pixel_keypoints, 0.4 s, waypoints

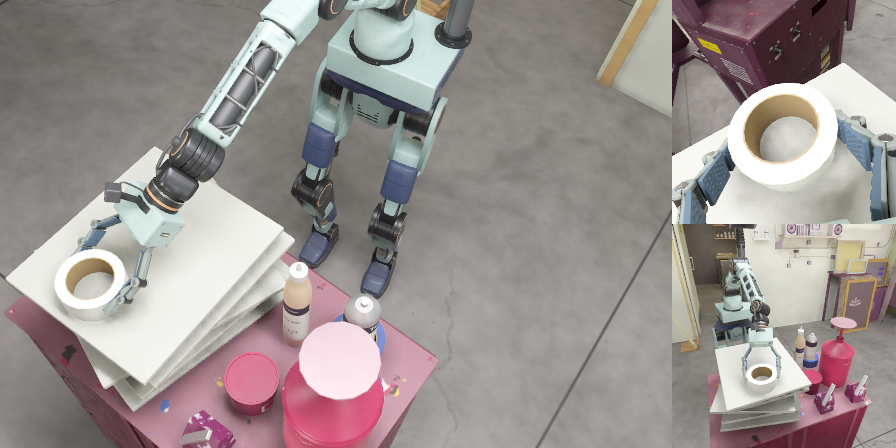R -400 95 1130, -65 73 23, -61 -68 40, 107. Camera 1259, 7 -54 -84

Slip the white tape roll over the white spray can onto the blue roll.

R312490474287609475252533473
